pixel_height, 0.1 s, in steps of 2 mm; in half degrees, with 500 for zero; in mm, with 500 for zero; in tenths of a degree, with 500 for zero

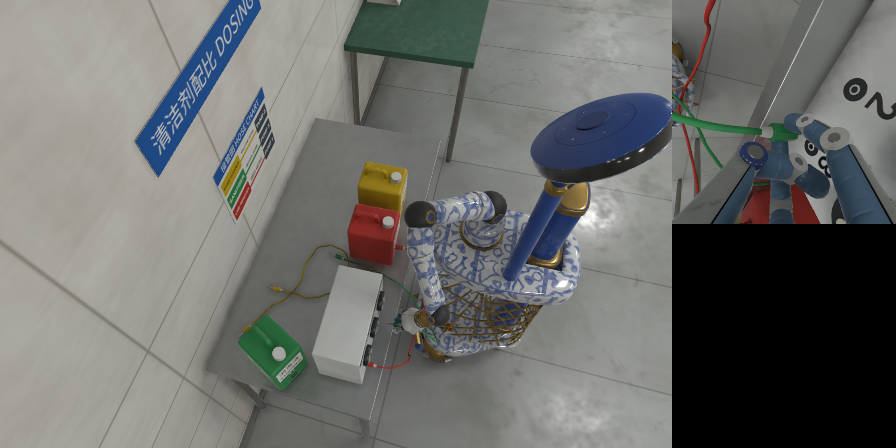R 98 1693 608, -46 87 19, -81 -50 32, 22, tips 0 29 102, 13 1 149, -15 4 150. Base. Camera 2559, -6 85 53, 100 8 0

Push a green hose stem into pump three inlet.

R397324433500500500485i485499494m516498494 B500500500
